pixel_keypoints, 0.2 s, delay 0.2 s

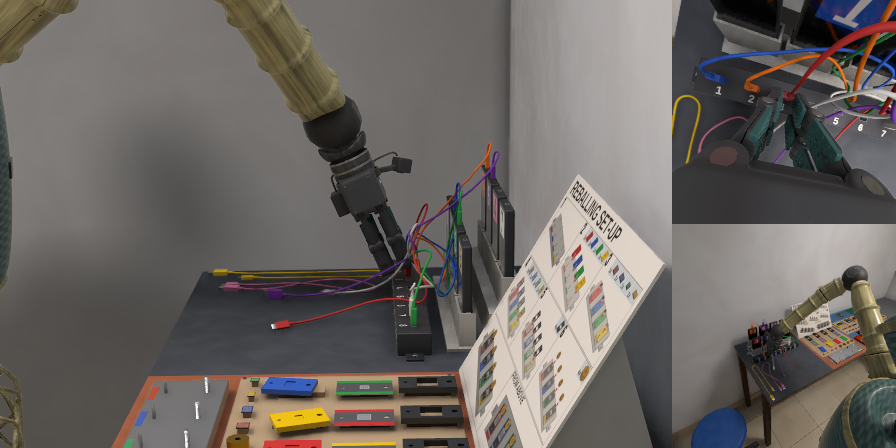R 88 52 1718, 41 89 20, -4 23 -97, 15. Base. Camera 521, -3 -97 -23

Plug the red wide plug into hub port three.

R526464503556565499556570507 B500500500
